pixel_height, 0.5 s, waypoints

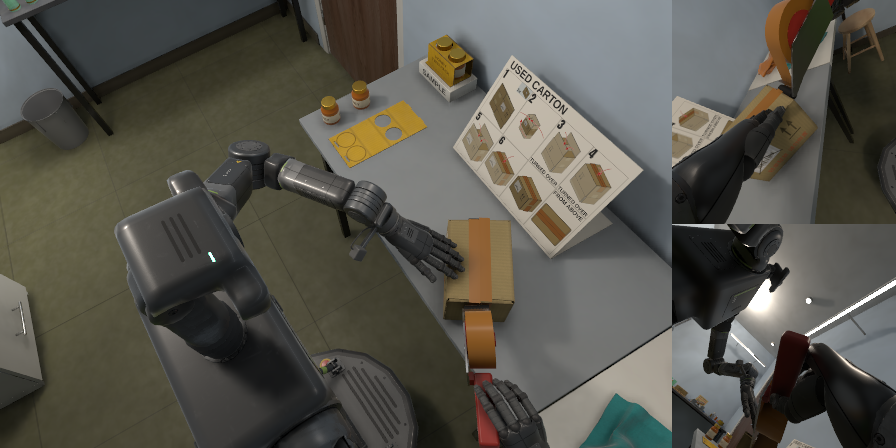R 143 926 157, -43 11 90, -19 -98 3, 16, tips 18 29 124, 22 61 126, 4 59 125, -13 58 120, -28 57 109. L 41 1002 459, 2 100 0, -92 2 38, 29, tips 56 -104 75, 27 -144 97, 3 -153 102, -18 -145 97, -40 -123 85. Base. Camera 1123, -12 86 50, 99 14 0

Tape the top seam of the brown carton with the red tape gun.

R482388194502500500485t492526490i498482492m500494498r500499500l500501500 L411264113501501506485t500500500i500499499m504518515r500500500l500500500 B500500500
